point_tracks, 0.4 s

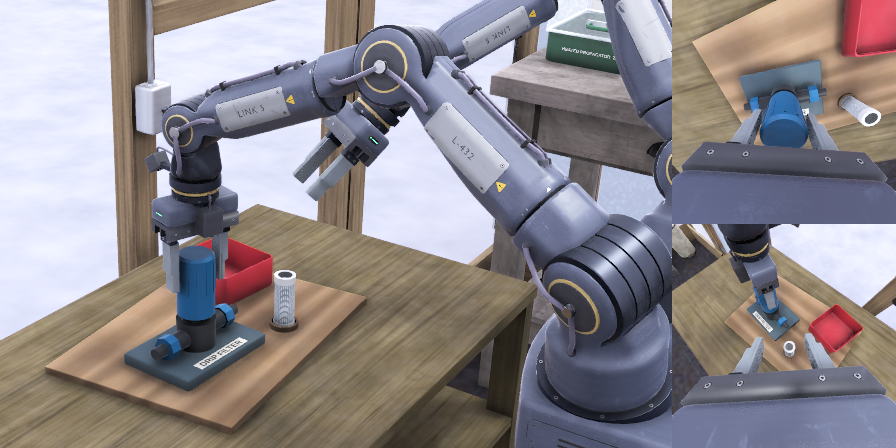R -38 -61 1601, -69 72 10, -30 -40 87, 59. L -195 72 1556, -5 91 40, 78 -22 59, 63. Base. Camera 837, 4 -91 -40
0: (366.4, 119.4, 1.590)
1: (316.5, 191.0, 1.567)
2: (301.1, 170.8, 1.635)
10: (194.4, 194.9, 1.508)
11: (220.0, 267.5, 1.581)
12: (168.9, 282.4, 1.531)
base: (0.000, 0.000, 0.000)

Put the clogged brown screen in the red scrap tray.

0: (366.4, 119.3, 1.590)
1: (316.5, 190.9, 1.567)
2: (301.1, 170.8, 1.635)
10: (194.5, 192.7, 1.506)
11: (224.6, 275.4, 1.551)
12: (165.5, 270.1, 1.558)
